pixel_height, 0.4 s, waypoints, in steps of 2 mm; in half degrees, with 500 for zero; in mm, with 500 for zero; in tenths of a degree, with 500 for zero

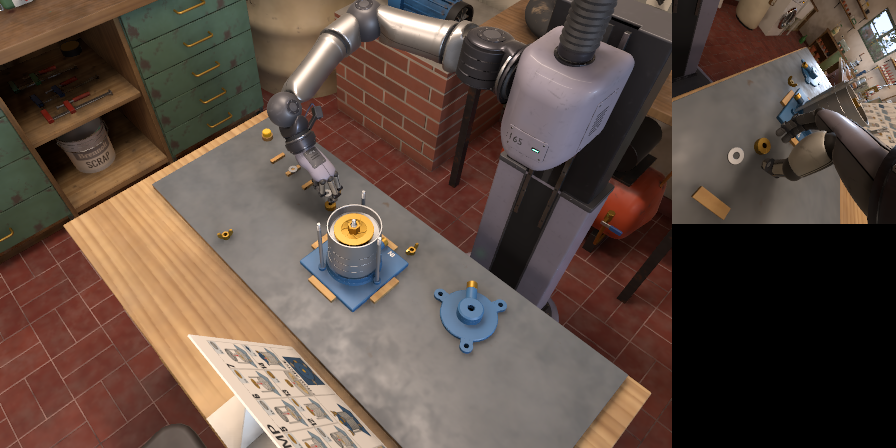R -47 831 757, 0 100 0, 68 0 -73, 35, tips 13 16 105, 20 63 105, 5 63 105, -8 34 55. Base. Camera 1755, -2 78 62, 100 3 0

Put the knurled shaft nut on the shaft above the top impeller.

R329203443499500500501t500500500i500499500m500500500r500500500 B500500500
